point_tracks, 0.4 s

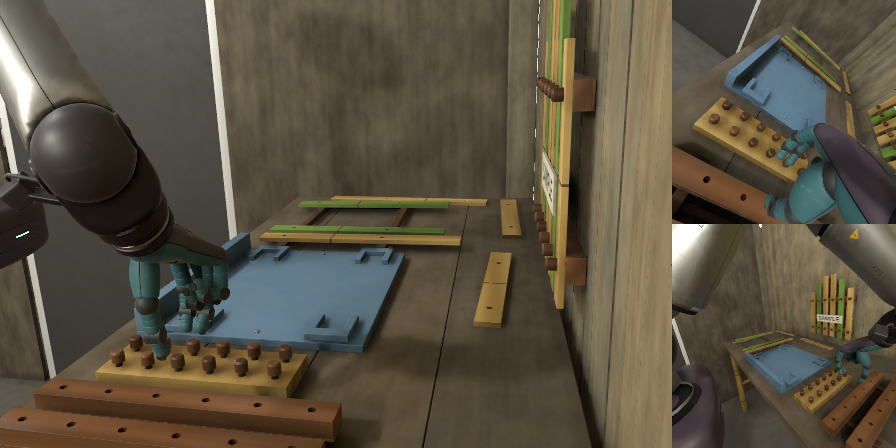R -164 113 644, 5 96 26, 30 -27 91, 44, tips 15 17 124, 24 76 125, 6 77 125, -10 40 66, -21 39 59. Base. Camera 362, -5 -96 -26
0: (162.8, 220.8, 0.612)
1: (160.0, 345.7, 0.615)
2: (193.2, 319.2, 0.673)
3: (0.015, 0.017, 0.124)
4: (0.024, 0.076, 0.125)
5: (0.006, 0.077, 0.125)
6: (-0.010, 0.040, 0.066)
7: (-0.021, 0.039, 0.059)
base: (0.000, 0.000, 0.000)

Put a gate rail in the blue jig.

0: (160.9, 251.1, 0.593)
1: (159.6, 380.3, 0.594)
2: (190.3, 349.7, 0.654)
4: (0.023, 0.077, 0.125)
6: (-0.010, 0.040, 0.067)
7: (-0.022, 0.039, 0.059)
